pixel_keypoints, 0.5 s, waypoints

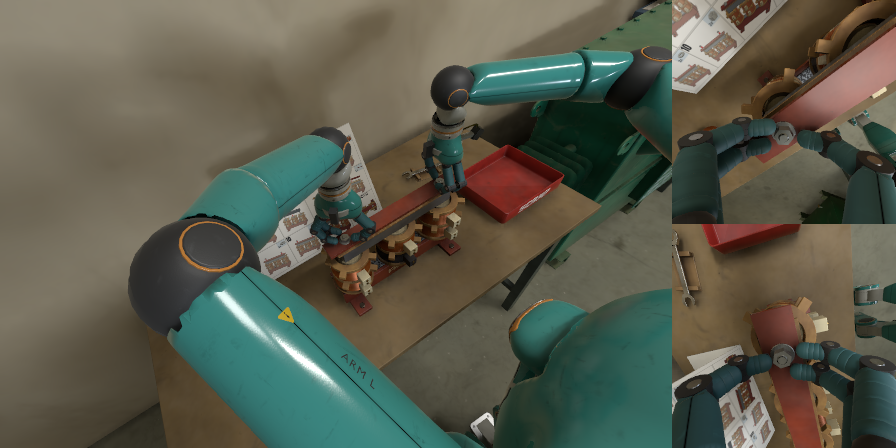R 241 -94 712, 17 60 78, 35 70 -62, 20, tips 0 -20 130, 12 20 131, -12 13 130. L 20 33 655, 14 63 76, 97 5 -22, 23, tips 0 22 130, 12 -16 130, -12 -20 132. Base. Camera 755, -16 -62 -77

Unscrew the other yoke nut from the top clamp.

R607376502607430496596448506t500500500i500499500m500506501 L500465501512535484504509517t500499500i500497501m500501499 B500500500
